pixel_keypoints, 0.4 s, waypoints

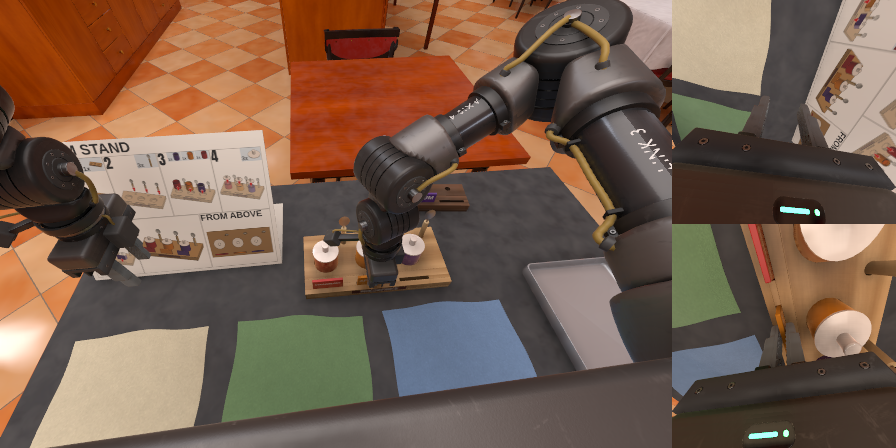R 77 113 589, 0 61 80, -9 -79 60, 8. L -335 71 466, 0 60 80, -9 -79 60, 40. Base. Head -7 53. Camera 585, 0 -61 -80

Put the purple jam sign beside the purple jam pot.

R542533502536590497534567506 L249497500 B500500500
